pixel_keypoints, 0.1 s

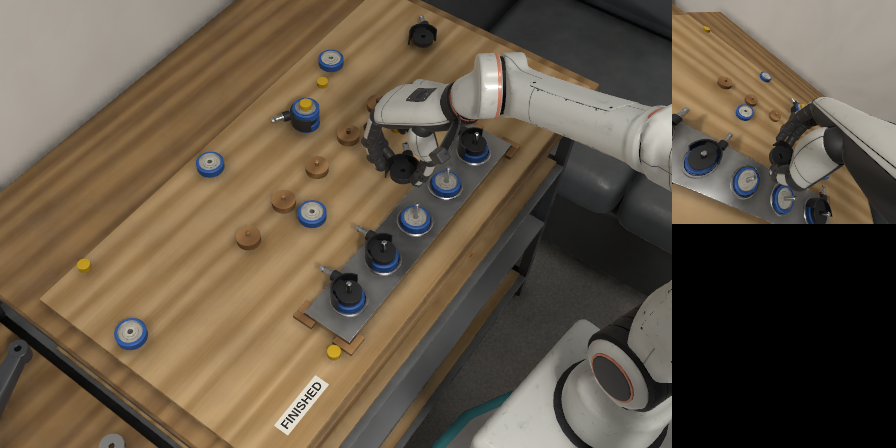R 106 -94 1385, 1 57 82, -78 -51 36, 43, tips 21 34 177, 33 98 178, 9 99 178, -14 61 79, -31 59 72. Base. Camera 1190, -1 -58 -82

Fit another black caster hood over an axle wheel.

R574333502582415505557399498t501516497i499494499m500491497r500500500l501500500
